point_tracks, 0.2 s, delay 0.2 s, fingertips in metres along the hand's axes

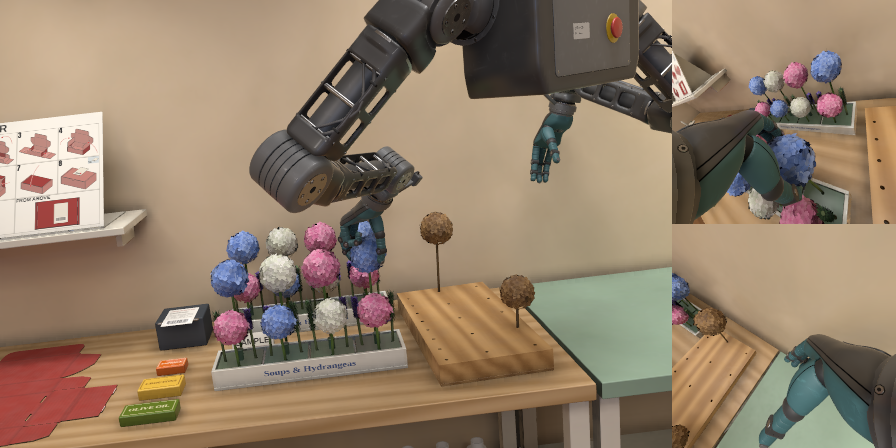R 515 -137 1647, -10 94 -32, -15 31 94, 96, tips 15 -12 123, 21 106 124, 4 106 125, -13 107 122. L 66 68 1458, 12 96 25, 72 8 -69, 63, tips 15 -8 125, 24 -87 125, 6 -85 125, -10 -40 64. Base. Camera 617, -11 -97 -21
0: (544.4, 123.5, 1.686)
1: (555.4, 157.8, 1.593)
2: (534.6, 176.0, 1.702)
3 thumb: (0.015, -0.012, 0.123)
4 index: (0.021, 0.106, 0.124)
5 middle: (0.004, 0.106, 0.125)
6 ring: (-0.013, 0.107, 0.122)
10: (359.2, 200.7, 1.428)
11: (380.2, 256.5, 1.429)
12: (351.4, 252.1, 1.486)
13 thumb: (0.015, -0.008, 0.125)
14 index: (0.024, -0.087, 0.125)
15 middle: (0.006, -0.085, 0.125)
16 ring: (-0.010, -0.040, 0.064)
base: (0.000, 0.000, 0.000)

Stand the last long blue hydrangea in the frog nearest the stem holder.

0: (544.4, 123.5, 1.686)
1: (555.3, 157.9, 1.593)
2: (534.5, 176.0, 1.702)
10: (357.5, 208.9, 1.429)
11: (376.5, 263.9, 1.436)
12: (353.1, 260.1, 1.483)
13 thumb: (0.015, -0.012, 0.125)
14 index: (0.024, -0.085, 0.126)
15 middle: (0.006, -0.082, 0.125)
